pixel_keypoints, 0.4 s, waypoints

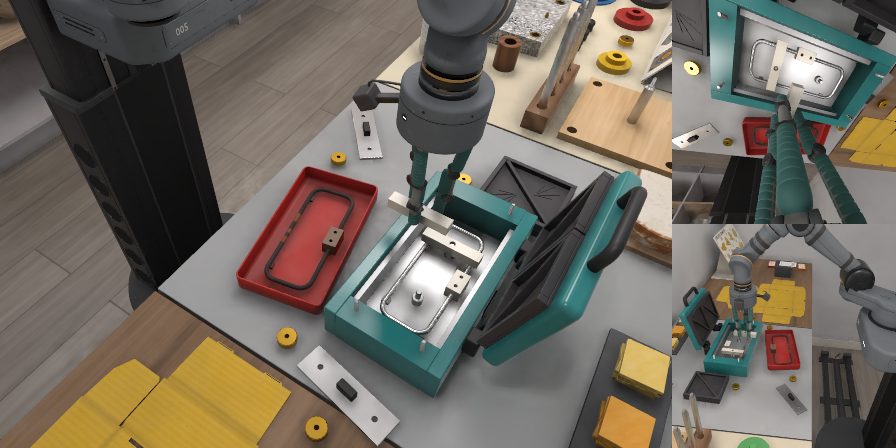R 118 -25 707, -1 64 77, 42 70 -58, 27. Base. Camera 647, 1 -64 -77

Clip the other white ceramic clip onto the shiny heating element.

R606449434582530440598562445 B500500500
